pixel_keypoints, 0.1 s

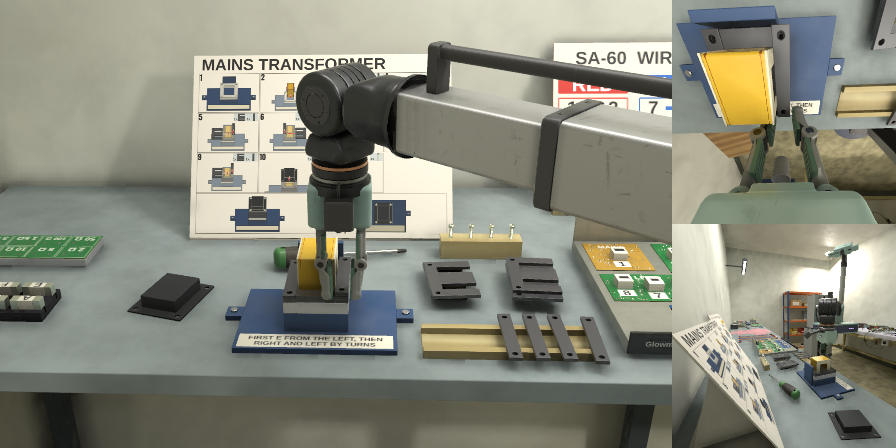R 7 73 880, 1 91 41, 100 1 -5, 21. Base. Camera 505, -2 -91 -41

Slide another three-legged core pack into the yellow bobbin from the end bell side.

R504409485482551487528551485 B500500500
